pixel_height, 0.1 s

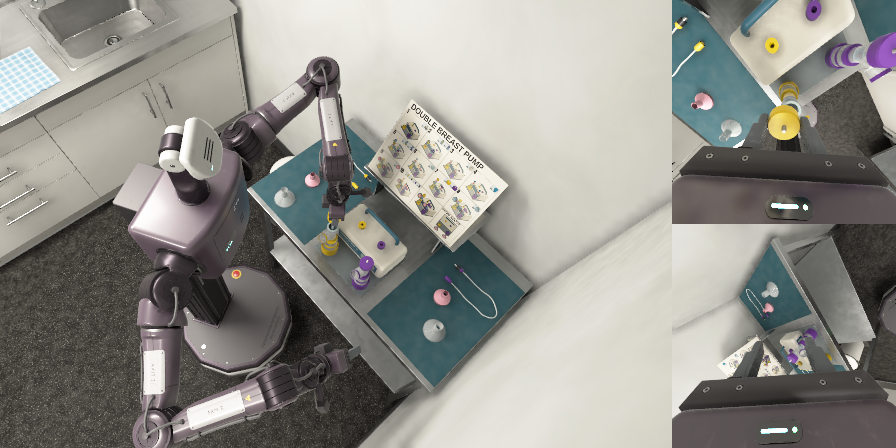R 112 1206 218, 56 72 40, -78 63 -4, 59. L 89 1305 670, 0 100 1, 1 1 -100, 44. Base. Camera 1553, 6 90 44, 100 -7 0

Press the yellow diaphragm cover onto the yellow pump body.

R345353346500500500500 L333220240500502500490 B500500500
